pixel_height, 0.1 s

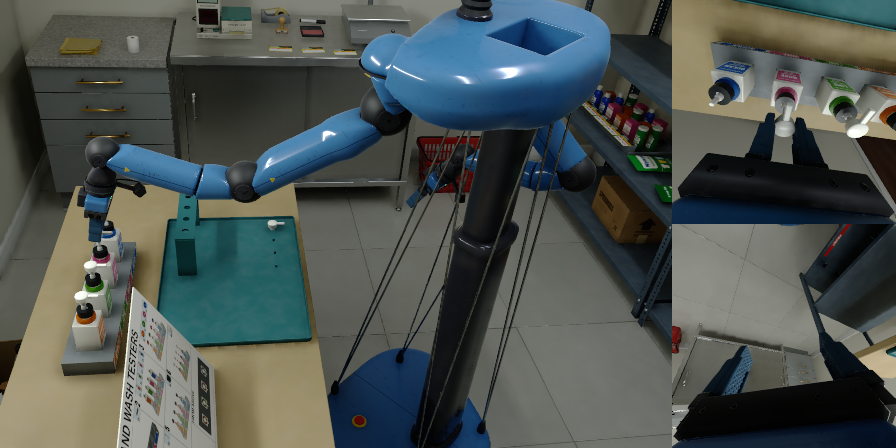R 340 1083 1692, -39 85 35, -67 0 -75, 94. L -514 962 1258, -20 98 -2, 11 0 -99, 27. Base. Camera 1160, 4 58 81, 100 -7 0

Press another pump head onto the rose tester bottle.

R420195078 L096233194500500500474
